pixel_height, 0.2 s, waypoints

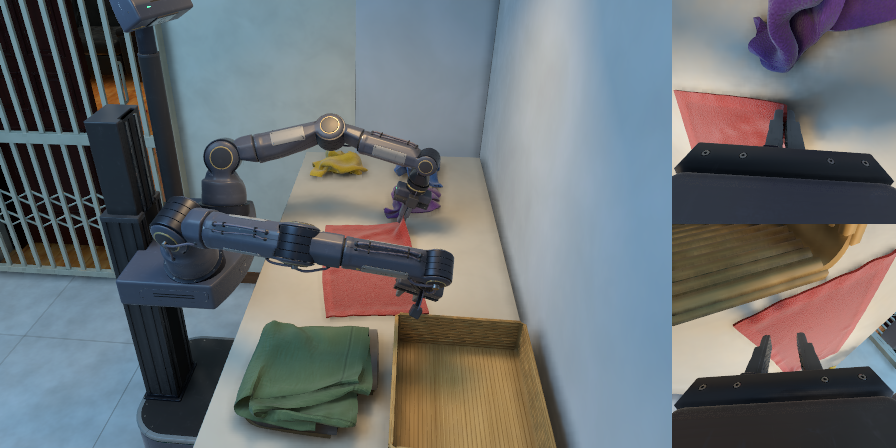R 171 908 1138, -19 79 58, -95 -31 11, 34. L 200 934 1558, -29 95 10, 95 30 -10, 3. Base. Camera 973, -1 52 85, 100 1 0

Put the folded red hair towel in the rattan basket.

R411290080492497495502 L401218039500500500497 B500500500
